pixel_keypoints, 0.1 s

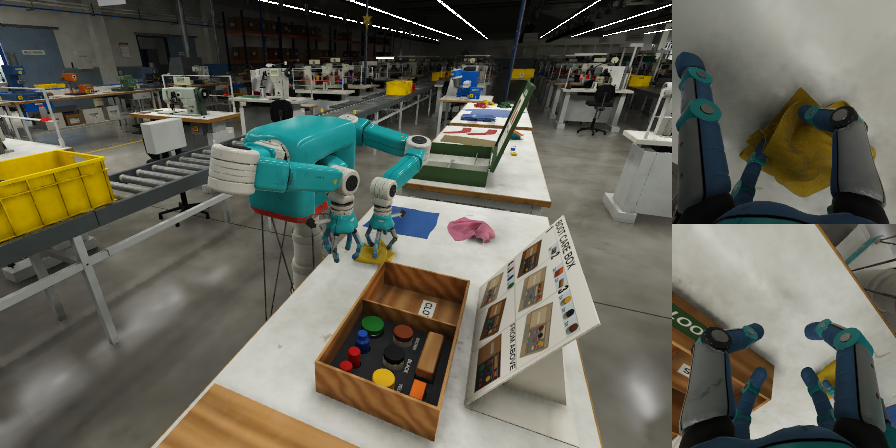R 18 80 976, 1 90 43, 44 -39 81, 58, tips 0 -35 123, 36 0 123, 0 36 123, -36 0 123. L 157 76 1225, 1 90 44, 95 13 -29, 41, tips 0 28 123, 90 0 114, 0 -26 123, -95 0 110. Base. Camera 616, -1 -90 -43

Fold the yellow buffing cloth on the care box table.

R505483500498552496512531503t500500500i500500500m500500500r500500500 L545484500553532499533528501t500507500i504500497m500489500r499500499 B500500500
